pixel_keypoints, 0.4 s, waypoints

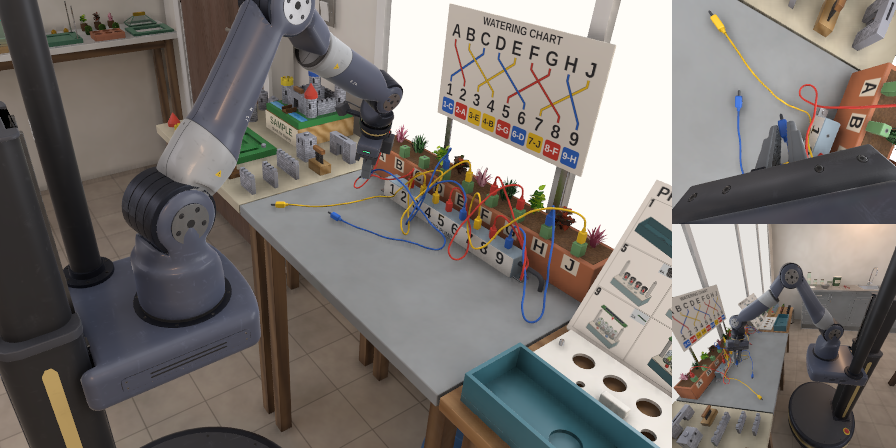R 72 -125 1338, -9 64 76, 29 -72 63, 12. Base. Camera 1532, 1 -85 -53

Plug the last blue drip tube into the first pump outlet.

R538340526547403523547395518 B500500500
